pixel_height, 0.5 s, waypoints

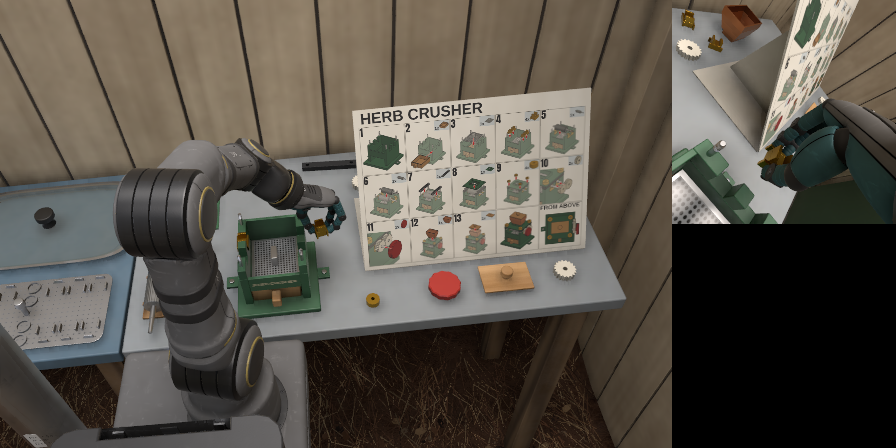R -68 824 727, 0 100 0, 97 0 26, 16, tips 12 23 105, 17 51 106, 3 52 105. Base. Camera 956, -4 75 66, 100 5 0

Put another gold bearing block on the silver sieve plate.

R299219137499527500486t503515496i500488496m500497499 B500500500
